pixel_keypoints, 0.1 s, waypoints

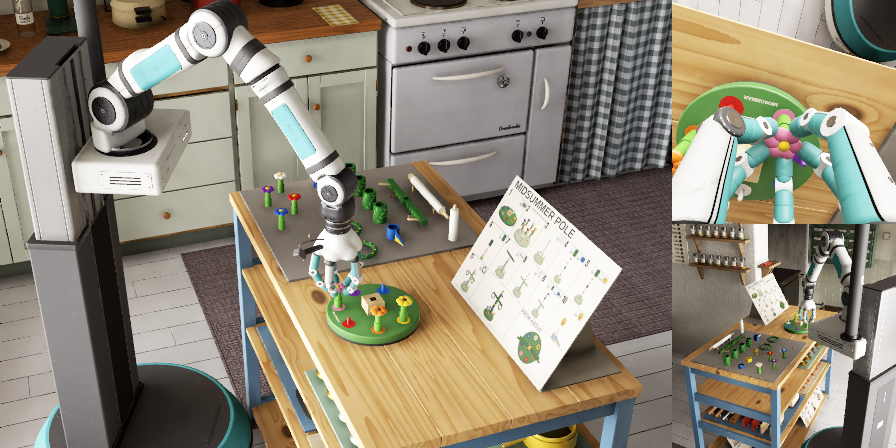R 5 137 2134, 1 86 51, 35 -48 81, 27, tips 0 -23 145, 21 -7 145, 12 18 145, -13 17 145, -21 -7 145. Base. Camera 2073, -1 -86 -50

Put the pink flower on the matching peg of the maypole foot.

R501523501498598503504585498t500499500i501500500m500501500r499500500l499500500 B500501500
